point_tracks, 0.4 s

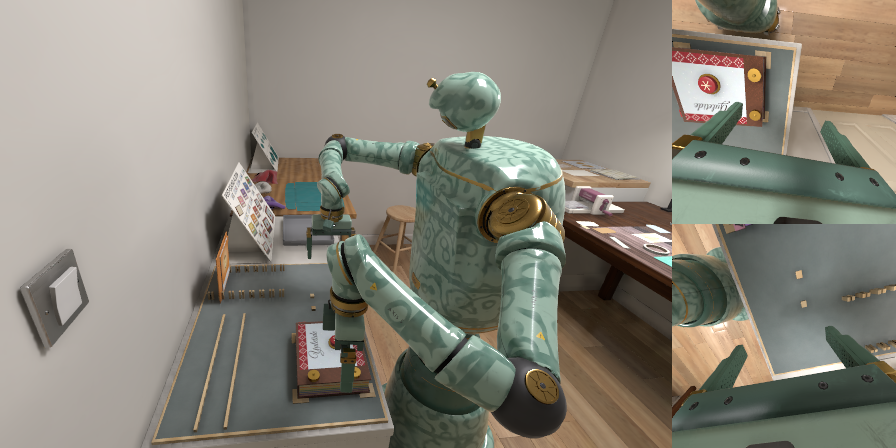R -19 90 1016, -5 91 42, -99 0 -13, 110. L 18 251 632, -4 91 41, 0 41 -91, 110. Base. Camera 1462, 5 -91 -42
0: (330.7, 216.4, 0.966)
1: (350.0, 252.7, 1.024)
2: (307.1, 253.2, 1.007)
10: (348.4, 305.2, 0.583)
11: (345.5, 386.7, 0.573)
12: (343.9, 332.4, 0.691)
base: (0.000, 0.000, 0.000)

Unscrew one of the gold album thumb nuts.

0: (330.8, 216.4, 0.966)
1: (350.1, 252.7, 1.024)
2: (307.2, 253.2, 1.007)
10: (342.0, 307.0, 0.621)
11: (313.2, 372.8, 0.630)
12: (361.5, 340.5, 0.711)
